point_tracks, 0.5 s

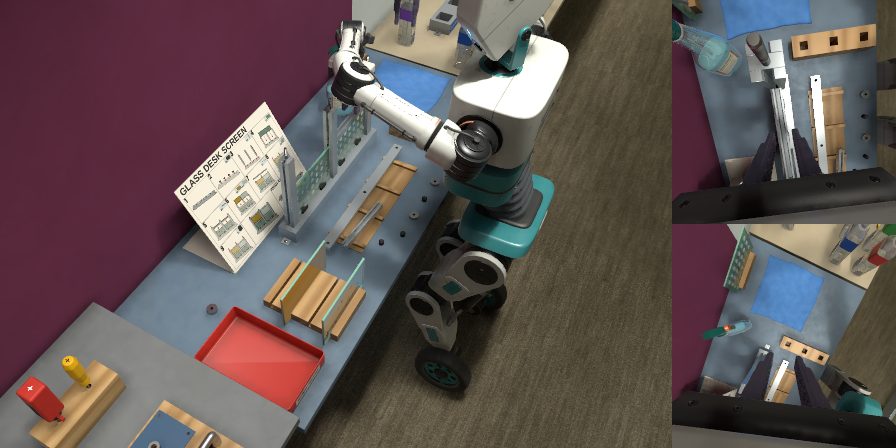R 210 -617 1797, 1 64 77, 97 18 -17, 39. L 46 -355 1808, 1 64 77, 87 37 -31, 30. Base. Camera 2108, -1 -64 -77
0: (407.6, -18.4, 1.705)
1: (394.7, 18.1, 1.802)
2: (413.9, 20.6, 1.792)
10: (350.5, 73.6, 1.716)
11: (357.3, 108.9, 1.800)
12: (342.8, 103.9, 1.816)
base: (0.000, 0.000, 0.000)

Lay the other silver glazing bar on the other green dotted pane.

0: (407.8, -18.5, 1.705)
1: (394.8, 18.1, 1.802)
2: (414.0, 20.6, 1.792)
10: (350.6, 73.6, 1.716)
11: (357.4, 108.9, 1.800)
12: (342.9, 103.9, 1.816)
base: (-0.070, 0.000, 0.000)
